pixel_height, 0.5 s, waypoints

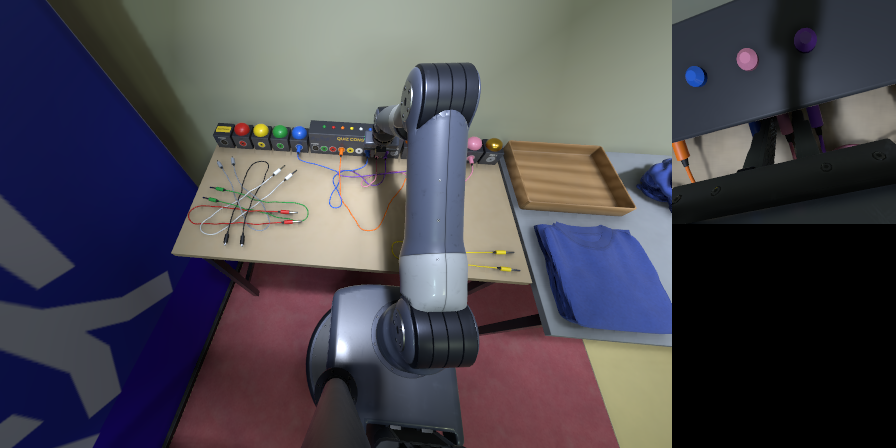R 151 689 662, 2 94 33, 100 1 -8, 21. Base. Head 5 62. Camera 729, 0 88 47, 100 0 0

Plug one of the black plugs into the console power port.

R374153079500476500500 B500500500
